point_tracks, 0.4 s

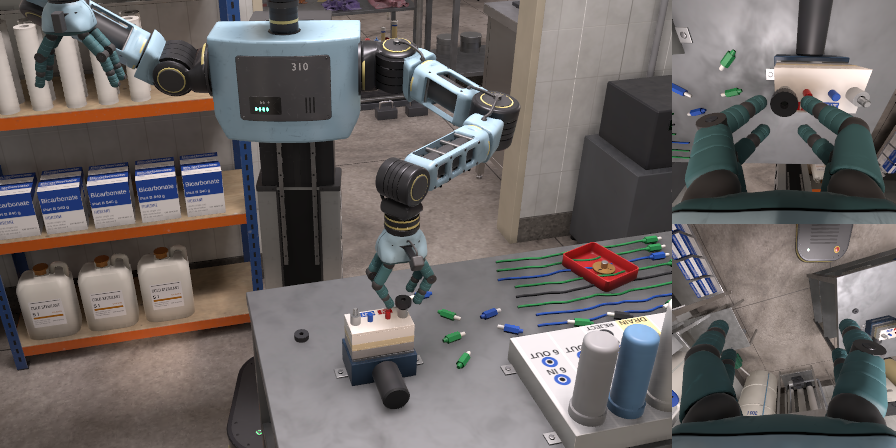R -449 -259 1298, 2 86 50, 100 0 -4, 112, tips 19 -66 131, 19 66 131, -19 66 131, -19 -66 131. L 113 122 1304, 2 87 50, -97 14 -19, 34, tips 19 25 131, 19 -25 131, -19 -24 131, -19 24 131. Base. Camera 908, -2 -86 -50
0: (65.4, 6.5, 1.238)
1: (42.5, 75.9, 1.301)
2: (116.3, 75.3, 1.296)
3: (0.019, -0.066, 0.131)
4: (0.019, 0.066, 0.131)
5: (-0.019, 0.066, 0.131)
6: (-0.019, -0.066, 0.131)
10: (400.6, 234.0, 1.244)
11: (384.5, 294.7, 1.299)
12: (413.8, 290.0, 1.309)
13: (0.019, 0.025, 0.131)
14: (0.019, -0.025, 0.131)
15: (-0.019, -0.024, 0.131)
16: (-0.019, 0.024, 0.131)
base: (0.000, 0.000, 0.000)

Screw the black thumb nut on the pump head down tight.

0: (65.5, 6.5, 1.238)
1: (42.5, 75.9, 1.301)
2: (116.4, 75.3, 1.296)
10: (392.6, 238.4, 1.233)
11: (388.8, 306.1, 1.270)
12: (394.5, 288.2, 1.315)
13: (0.019, 0.025, 0.132)
14: (0.019, -0.026, 0.131)
16: (-0.019, 0.025, 0.131)
